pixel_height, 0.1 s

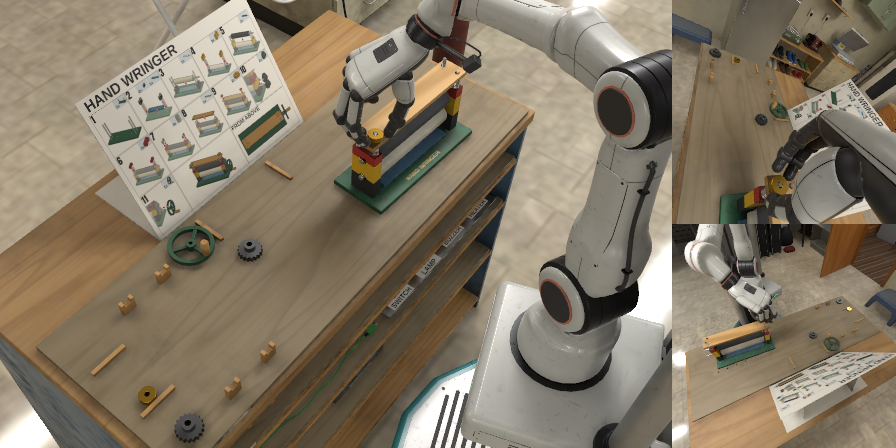R 78 976 998, 0 100 0, -97 0 -26, 28, tips 22 40 177, 34 90 178, 9 89 178, -14 57 94, -30 56 84. Camera 1172, 1 78 63, 100 -1 0

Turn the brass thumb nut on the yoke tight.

R374130195500493500498t499500500i500498501m500498501r500500500l500501499
